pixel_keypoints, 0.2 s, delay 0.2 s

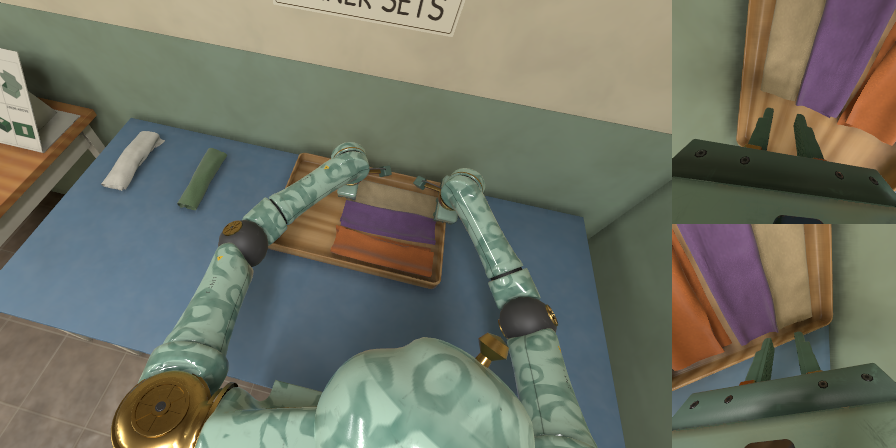R 287 -46 940, 5 14 99, 22 -97 12, 30. L 44 -112 955, 6 11 99, -21 97 -9, 30. Base. Camera 874, 5 -53 -85

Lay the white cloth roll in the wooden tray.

R614458489600486490603460490 L514423490513452490516427491 B500500500
